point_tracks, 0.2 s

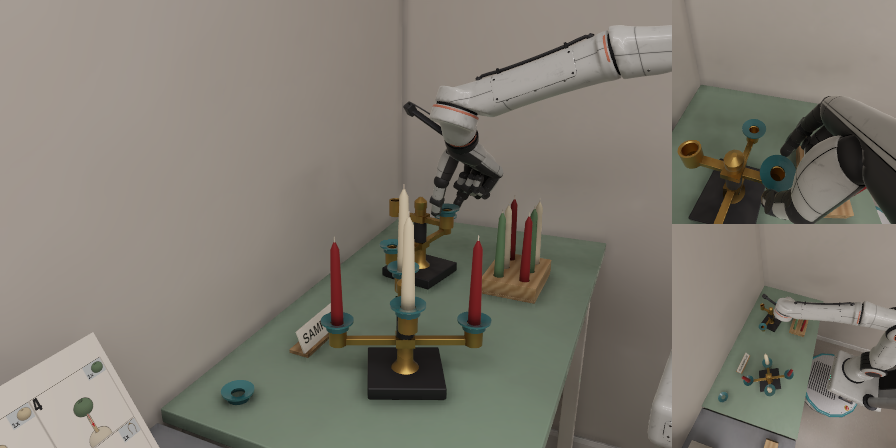R 251 -45 1364, -21 81 54, 73 -23 64, 36, tips 22 28 177, 21 105 178, 9 64 89, -14 61 79, -31 60 72. Base. Camera 627, -3 -94 -34
0: (465.5, 155.6, 1.299)
1: (439.9, 205.3, 1.346)
2: (455.3, 200.0, 1.382)
3: (0.022, 0.028, 0.177)
4: (0.021, 0.105, 0.178)
5: (0.009, 0.064, 0.089)
6: (-0.014, 0.061, 0.079)
7: (-0.031, 0.060, 0.072)
base: (0.000, 0.000, 0.000)

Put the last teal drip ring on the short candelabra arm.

0: (465.5, 155.6, 1.299)
1: (439.3, 205.5, 1.344)
2: (456.0, 199.8, 1.383)
3: (0.022, 0.024, 0.177)
4: (0.022, 0.108, 0.178)
5: (0.009, 0.063, 0.098)
6: (-0.014, 0.059, 0.085)
7: (-0.031, 0.059, 0.077)
